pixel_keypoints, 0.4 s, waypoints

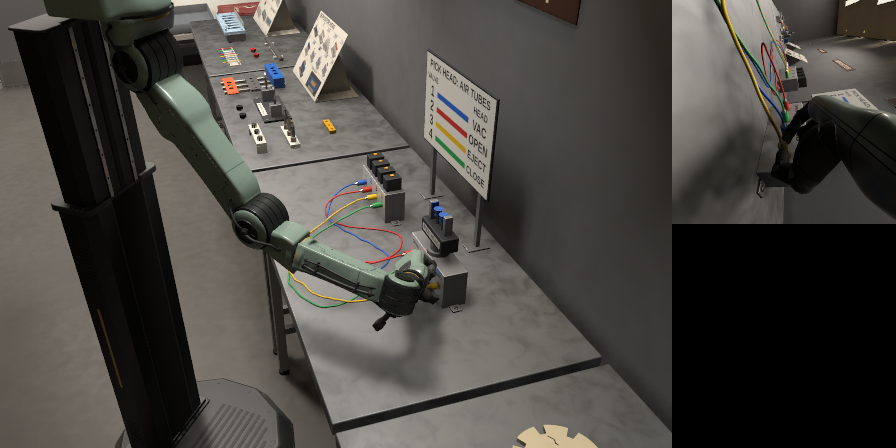R 225 148 1508, 65 36 67, -28 -70 65, 2, tips 23 40 129, 25 69 131, 8 54 77, -14 52 68. Base. Camera 1862, -4 -85 -53

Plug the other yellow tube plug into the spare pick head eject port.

R569567501599594503596587500t501520490i502481488m500500499r500500500 B500500500
